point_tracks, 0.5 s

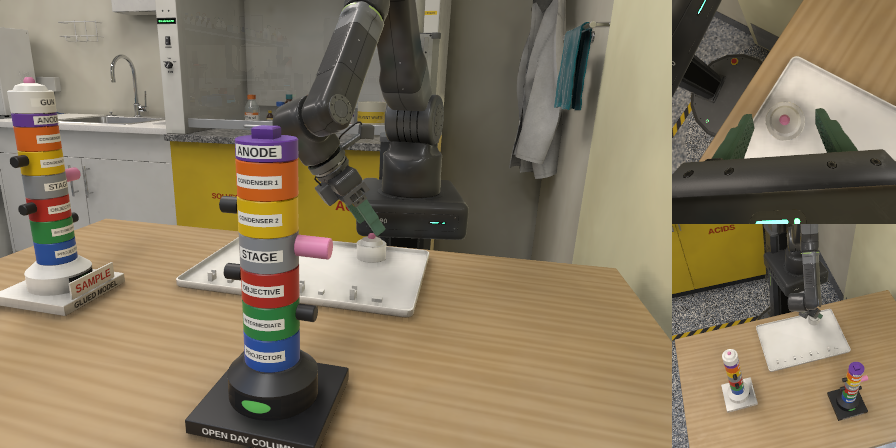R 60 -5 912, 53 74 42, 33 27 -90, 71. Base. Camera 331, 1 -96 -28
0: (333.1, 170.0, 0.862)
1: (358.2, 214.0, 0.953)
2: (377.5, 227.1, 0.871)
base: (0.000, 0.000, 0.000)

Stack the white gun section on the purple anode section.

0: (333.6, 173.1, 0.864)
1: (358.7, 216.7, 0.955)
2: (378.0, 230.0, 0.873)
